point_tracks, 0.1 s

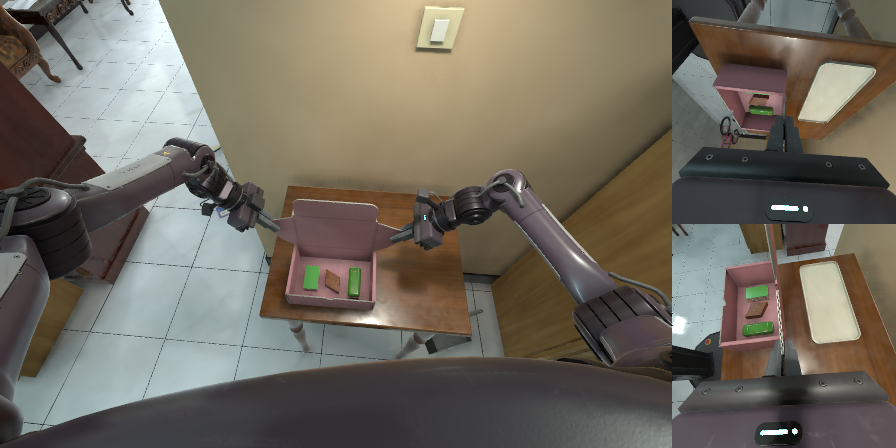R 155 34 789, -65 35 67, 12 -83 55, 2. L -160 4 795, 58 48 65, 7 -83 55, 2. Base. Camera 1622, 0 -54 -84
0: (435.3, 219.5, 0.708)
1: (394.7, 239.8, 0.782)
2: (394.8, 232.5, 0.795)
10: (237.2, 200.3, 0.717)
11: (274.5, 221.2, 0.802)
12: (272.9, 228.3, 0.789)
base: (0.000, 0.000, 0.000)

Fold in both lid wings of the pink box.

0: (435.8, 219.3, 0.706)
1: (395.1, 239.3, 0.781)
2: (395.2, 232.7, 0.792)
10: (236.9, 200.4, 0.717)
11: (274.2, 221.7, 0.800)
12: (272.7, 228.2, 0.789)
